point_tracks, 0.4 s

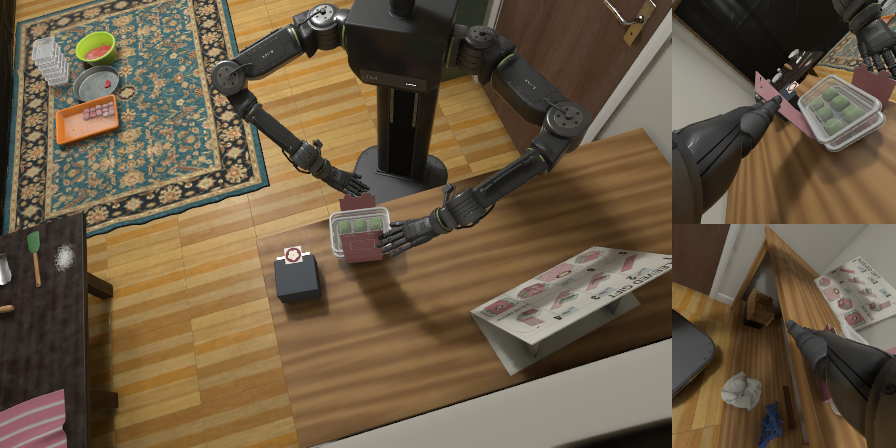R 25 -115 1412, 13 43 89, 94 24 -25, 25, tips 47 87 63, 22 121 81, 4 129 86, -15 121 81, -33 103 70. L 197 41 1147, -1 44 90, 98 -15 8, 25, tips 47 -87 62, 22 -121 81, 3 -129 86, -15 -122 82, -33 -103 71. Base. Camera 2049, -9 -42 -90
0: (338.1, 167.6, 1.304)
1: (336.1, 186.2, 1.417)
2: (349.3, 189.2, 1.406)
3: (0.047, 0.087, 0.063)
4: (0.022, 0.121, 0.081)
5: (0.004, 0.129, 0.086)
6: (-0.015, 0.121, 0.081)
7: (-0.033, 0.103, 0.070)
10: (417.8, 218.4, 1.039)
11: (417.8, 237.3, 1.149)
12: (401.3, 240.0, 1.145)
13: (0.047, -0.087, 0.062)
14: (0.022, -0.121, 0.081)
15: (0.003, -0.129, 0.086)
16: (-0.015, -0.122, 0.082)
17: (-0.033, -0.103, 0.071)
base: (0.000, 0.000, 0.000)

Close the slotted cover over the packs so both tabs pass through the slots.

0: (340.7, 174.6, 1.274)
1: (337.1, 192.3, 1.387)
2: (350.4, 196.0, 1.377)
3: (0.047, 0.087, 0.062)
4: (0.022, 0.122, 0.080)
6: (-0.015, 0.121, 0.082)
7: (-0.033, 0.104, 0.069)
10: (414.1, 214.9, 1.033)
11: (414.7, 234.5, 1.142)
12: (397.9, 236.9, 1.139)
14: (0.022, -0.120, 0.081)
